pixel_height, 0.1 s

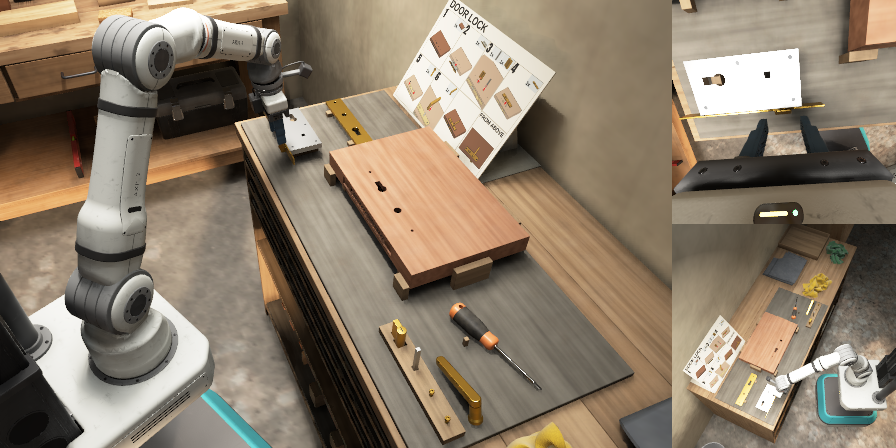R -137 794 1113, 8 100 4, 37 0 -93, 45. Camera 886, 0 70 71, 100 0 0

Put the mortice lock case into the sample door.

R277134084
